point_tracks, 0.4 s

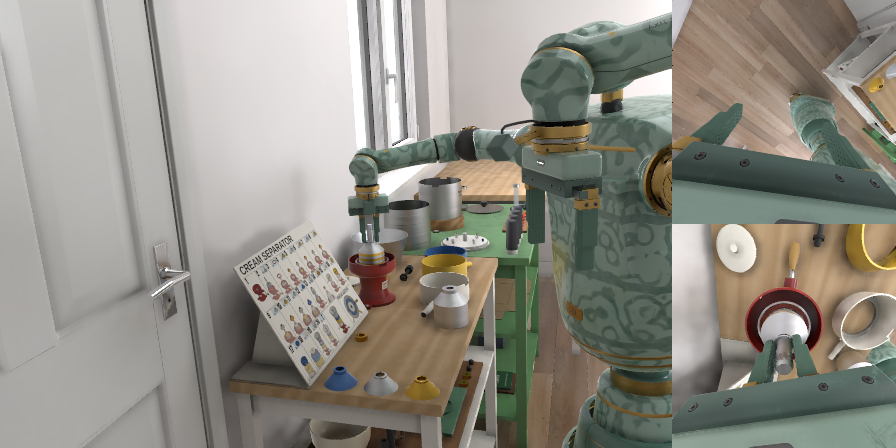R 97 39 1801, 8 97 24, 100 -9 3, 25. L 277 27 794, 8 97 24, -16 -22 96, 110. Base. Camera 662, -8 -97 -24
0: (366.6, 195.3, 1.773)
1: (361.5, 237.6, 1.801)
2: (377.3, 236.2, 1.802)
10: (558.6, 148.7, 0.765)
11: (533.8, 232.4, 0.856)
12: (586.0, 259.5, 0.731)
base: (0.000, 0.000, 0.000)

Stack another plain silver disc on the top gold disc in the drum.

0: (366.9, 195.4, 1.773)
1: (358.7, 238.0, 1.801)
2: (380.4, 236.1, 1.802)
10: (558.5, 148.8, 0.765)
11: (533.7, 232.4, 0.856)
12: (585.9, 259.6, 0.731)
